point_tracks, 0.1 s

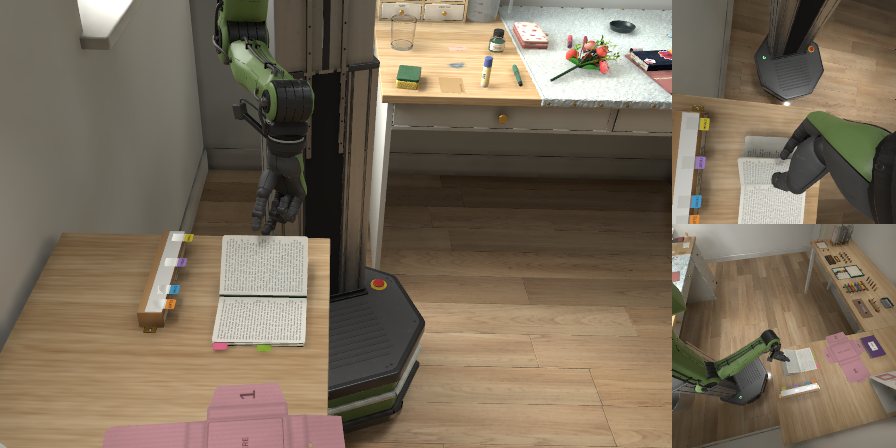R -126 4 1212, -37 92 -13, 33 27 90, 12, tips 15 28 124, 16 65 125, 6 44 75, -10 40 66. Base. Camera 827, 3 -80 -60
0: (287.8, 161.9, 1.228)
1: (257.5, 222.8, 1.197)
2: (265.5, 227.7, 1.226)
3: (0.015, 0.028, 0.124)
4: (0.016, 0.065, 0.125)
5: (0.006, 0.044, 0.075)
6: (-0.010, 0.040, 0.066)
base: (0.000, 0.000, 0.000)

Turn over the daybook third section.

0: (284.6, 158.4, 1.202)
1: (256.1, 220.6, 1.164)
2: (263.4, 226.2, 1.193)
3: (0.015, 0.027, 0.124)
4: (0.015, 0.065, 0.125)
5: (0.006, 0.043, 0.074)
6: (-0.010, 0.040, 0.065)
